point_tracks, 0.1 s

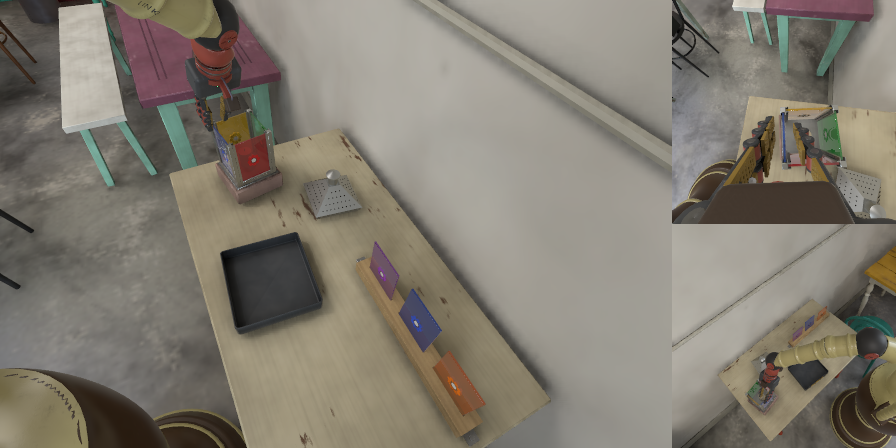R -280 -251 797, -31 25 92, 81 -43 39, 30. Camera 724, 5 -61 -79
0: (213.5, 82.4, 0.687)
1: (204.2, 118.3, 0.787)
2: (224.5, 111.6, 0.806)

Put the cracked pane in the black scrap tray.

0: (213.7, 83.6, 0.689)
1: (204.4, 119.2, 0.789)
2: (224.6, 112.6, 0.809)
